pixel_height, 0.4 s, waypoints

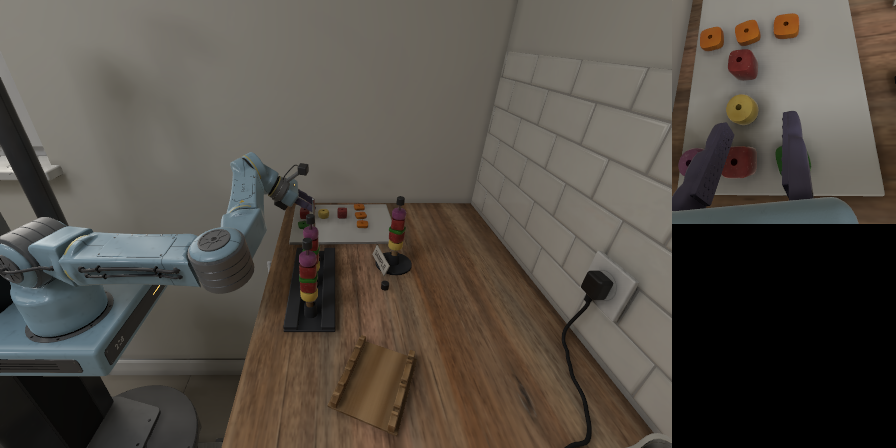R -69 430 837, 81 58 10, 12 0 -99, 44. Camera 503, 0 50 87, 100 -1 0

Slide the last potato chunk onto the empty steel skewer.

R312202070499494513499
